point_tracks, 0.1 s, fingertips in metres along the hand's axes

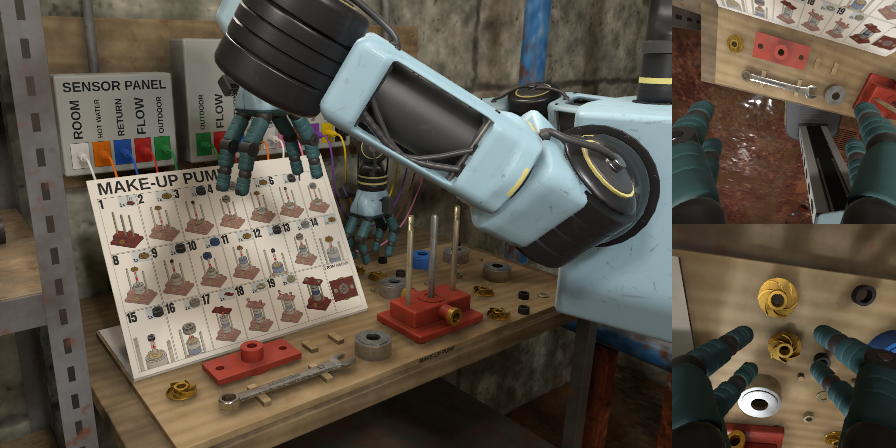R 72 57 1220, 0 96 28, 73 -19 65, 49, tips 19 -33 131, 19 32 131, -19 32 131, -19 -32 131. L -84 -64 779, 0 96 28, 65 -21 73, 112, tips 19 66 131, 19 -66 131, -19 -66 131, -19 66 131. Base. Camera 464, 0 -96 -28
0: (371.3, 194.1, 1.186)
1: (358.2, 254.7, 1.197)
2: (381.5, 247.3, 1.242)
3 thumb: (0.019, -0.033, 0.131)
4 index: (0.019, 0.032, 0.131)
5 middle: (-0.019, 0.032, 0.131)
6 ring: (-0.019, -0.032, 0.131)
10: (267.9, 79.7, 0.745)
11: (305.7, 166.5, 0.827)
12: (231.9, 182.0, 0.731)
13 thumb: (0.019, 0.066, 0.131)
14 index: (0.019, -0.066, 0.131)
15 middle: (-0.019, -0.066, 0.131)
16 ring: (-0.019, 0.066, 0.131)
base: (0.000, 0.000, 0.000)

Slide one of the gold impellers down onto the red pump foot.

0: (371.1, 196.8, 1.187)
1: (358.0, 257.3, 1.199)
2: (381.3, 249.8, 1.244)
4 index: (0.019, 0.033, 0.131)
5 middle: (-0.019, 0.033, 0.131)
6 ring: (-0.019, -0.033, 0.131)
10: (267.9, 79.7, 0.745)
11: (305.7, 166.6, 0.826)
12: (231.8, 182.0, 0.731)
